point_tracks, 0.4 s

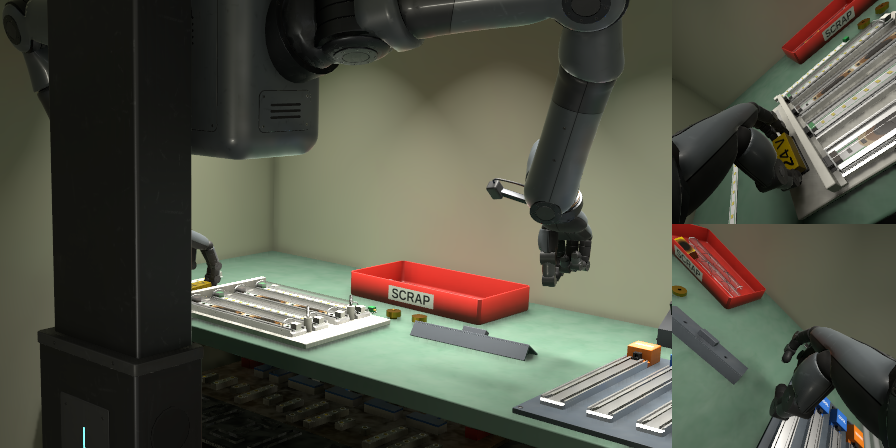R 344 95 1549, -3 99 16, 51 -12 85, 19, tips 17 22 107, 26 71 109, 6 44 74, -13 40 67. L -269 118 1891, 3 98 21, -69 17 -71, 54, tips 17 -11 123, 27 -82 125, 6 -82 125, -14 -43 56. Base. Camera 1331, 2 -99 -16
0: (560.6, 207.5, 1.530)
1: (551.5, 285.7, 1.532)
2: (559.6, 281.4, 1.565)
3: (0.017, 0.022, 0.107)
4: (0.026, 0.071, 0.109)
5: (0.006, 0.044, 0.074)
6: (-0.013, 0.040, 0.067)
10: (190.2, 223.2, 1.866)
11: (178.4, 288.9, 1.865)
12: (209.0, 280.6, 1.918)
13: (0.017, -0.011, 0.123)
14: (0.027, -0.082, 0.125)
15: (0.006, -0.082, 0.125)
16: (-0.014, -0.043, 0.056)
base: (0.000, 0.000, 0.000)

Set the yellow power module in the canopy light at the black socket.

0: (560.8, 207.5, 1.530)
1: (551.7, 285.8, 1.532)
2: (559.8, 281.5, 1.565)
4: (0.027, 0.072, 0.109)
5: (0.006, 0.043, 0.074)
6: (-0.013, 0.040, 0.066)
10: (190.6, 225.4, 1.868)
11: (181.8, 290.3, 1.871)
12: (206.3, 283.6, 1.914)
13: (0.019, -0.038, 0.119)
14: (0.026, -0.069, 0.124)
15: (0.006, -0.068, 0.122)
16: (-0.013, -0.043, 0.056)
